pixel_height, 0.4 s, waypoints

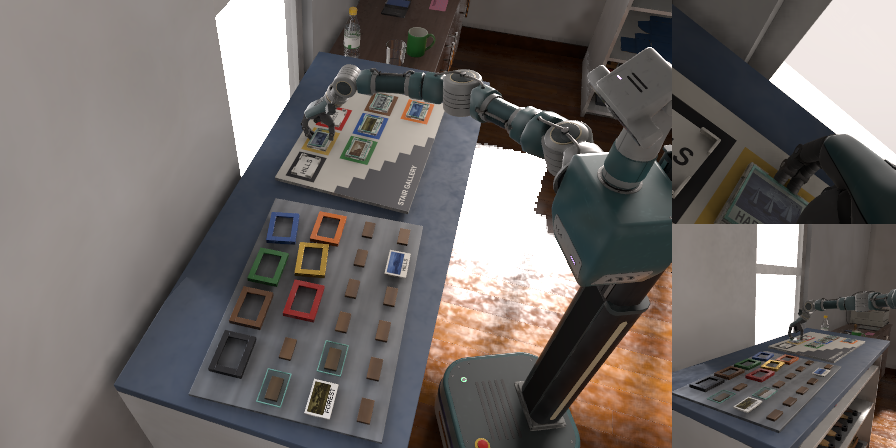R -37 1109 1338, 12 99 -3, -94 12 33, 49, tips 16 11 124, 24 76 125, 6 75 124, -10 43 56, -22 41 51. Base. Camera 1144, 1 75 66, 100 -1 0

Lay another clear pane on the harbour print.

R319135030501500503486t500508500i500497500m500498501r500500500l501499501 B500500500
